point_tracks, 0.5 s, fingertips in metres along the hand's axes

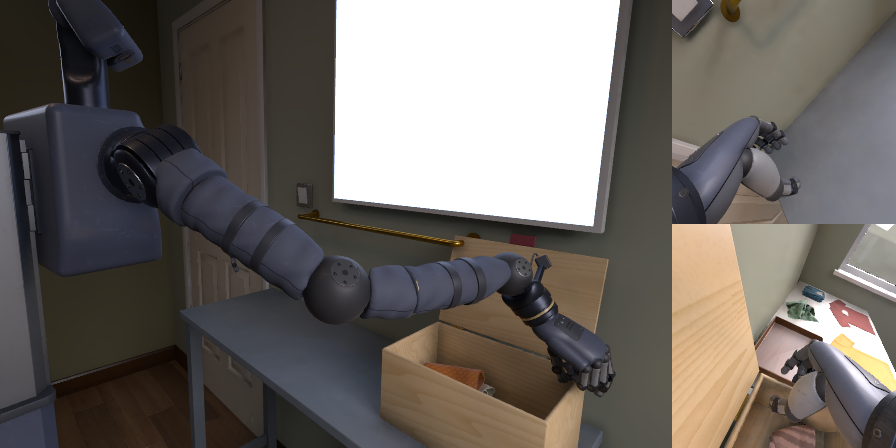R 414 268 650, 21 91 36, 69 12 -72, 22, tips 15 21 124, 15 73 126, 6 43 74, -10 40 66, -22 39 59. L -311 148 1330, 4 98 18, -89 12 -45, 52, tips 14 -14 124, 21 -80 126, 4 -80 126, -12 -81 121, -28 -83 109. Camera 506, 1 -99 -15
0: (580.6, 323.3, 0.607)
1: (565.5, 376.1, 0.665)
2: (593.8, 386.5, 0.635)
3 thumb: (0.015, 0.021, 0.124)
4 index: (0.015, 0.073, 0.126)
5 middle: (0.006, 0.043, 0.074)
6 ring: (-0.010, 0.040, 0.066)
7 little: (-0.022, 0.039, 0.059)
10: (242.4, 232.0, 1.308)
11: (235.0, 267.6, 1.314)
12: (255.4, 264.0, 1.346)
13 thumb: (0.014, -0.014, 0.124)
14 index: (0.021, -0.080, 0.126)
15 middle: (0.004, -0.080, 0.126)
16 ring: (-0.012, -0.081, 0.121)
17 little: (-0.028, -0.083, 0.109)

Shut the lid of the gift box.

0: (589.2, 326.3, 0.597)
1: (573.1, 379.6, 0.655)
2: (602.5, 390.4, 0.625)
3 thumb: (0.015, 0.021, 0.125)
7 little: (-0.021, 0.039, 0.059)
10: (242.4, 232.0, 1.308)
11: (235.0, 267.6, 1.314)
12: (255.5, 264.0, 1.347)
13 thumb: (0.015, -0.014, 0.124)
